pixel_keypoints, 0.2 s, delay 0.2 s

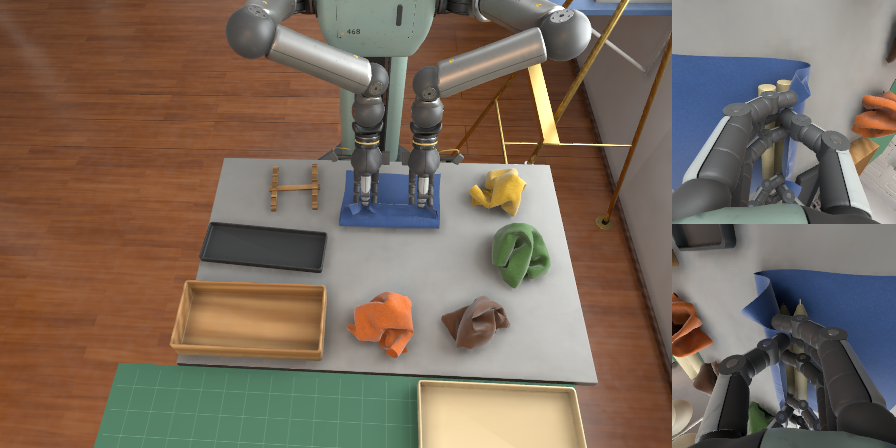R 75 -61 1278, 0 89 46, 8 -46 88, 0, tips 0 -3 142, 23 -3 142, 0 13 148, -23 1 144. L 218 -56 1269, 2 90 44, -9 44 -89, 0, tips 0 4 143, 23 4 142, 0 -11 148, -23 -1 144. Base. Camera 1870, -4 -54 -84

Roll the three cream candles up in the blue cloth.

R529398497528465502528460501t500493503i500511504m500496499r500507503 L586400496584468501583463501t500505501i500488504m500504498r500493502
